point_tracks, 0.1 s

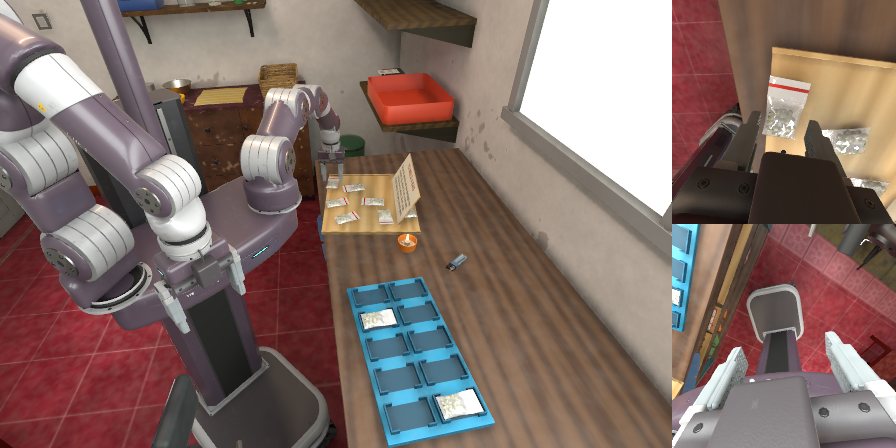R -204 129 600, 4 79 61, -69 46 -55, 94. L -13 -184 1446, 4 79 61, 99 4 -12, 54. Base. Camera 785, -4 -79 -61
0: (189.0, 247.1, 0.527)
1: (239.0, 283.0, 0.632)
2: (177.4, 323.7, 0.569)
10: (330.1, 148.4, 1.373)
11: (341.0, 176.5, 1.442)
12: (322.4, 176.1, 1.451)
base: (0.000, 0.000, 0.000)

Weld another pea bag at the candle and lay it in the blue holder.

0: (189.0, 247.1, 0.527)
1: (239.0, 282.9, 0.632)
2: (177.4, 323.7, 0.569)
10: (329.9, 150.4, 1.377)
11: (340.7, 178.4, 1.446)
12: (322.2, 177.9, 1.455)
